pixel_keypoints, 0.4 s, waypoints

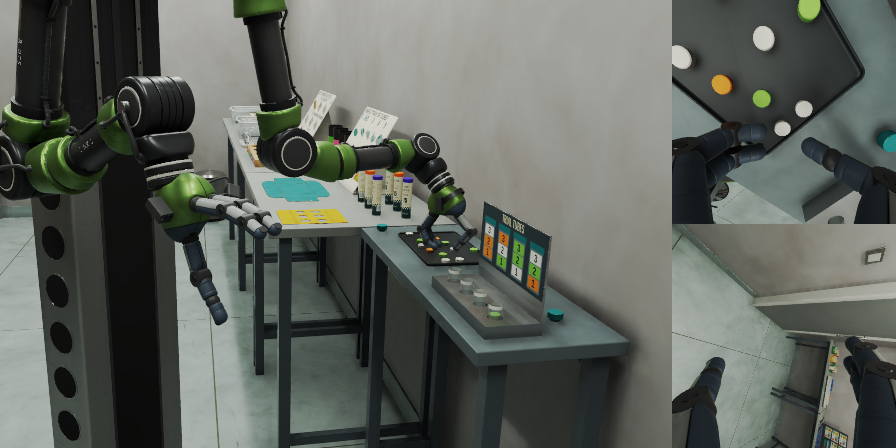R -113 55 771, 64 67 -38, 44 -72 -54, 126, tips 0 -75 146, 12 74 147, -12 74 147. L 259 61 1551, 3 98 22, 80 10 -59, 33, tips 0 25 129, 12 -24 130, -12 -25 131. Base. Camera 484, 3 -97 -26

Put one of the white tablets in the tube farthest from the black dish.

R347468500382629500426503499i500500500m500500500 L608478505615554507601551501t500492501i500509501m500508500 B500500500
